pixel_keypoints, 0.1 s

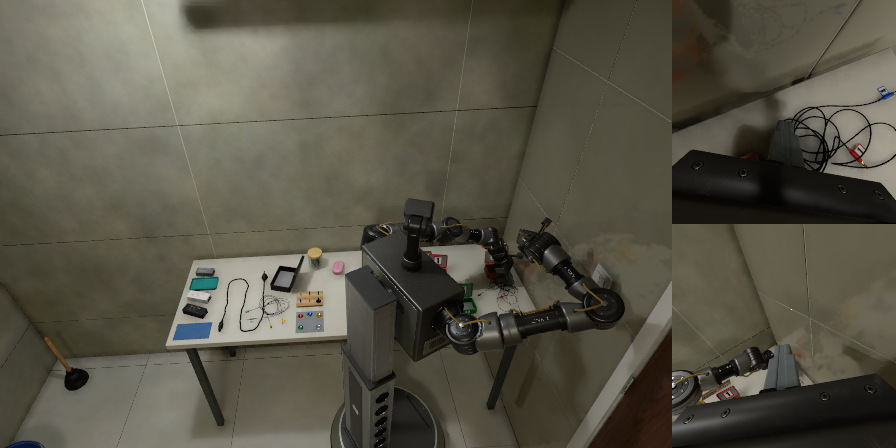R 746 33 1581, 44 -24 86, 89 25 -38, 0. L 846 278 2038, 46 84 29, -55 53 -65, 0. Base. Camera 2318, -4 -79 -61

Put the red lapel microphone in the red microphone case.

R696525500 L664554500 B500500500
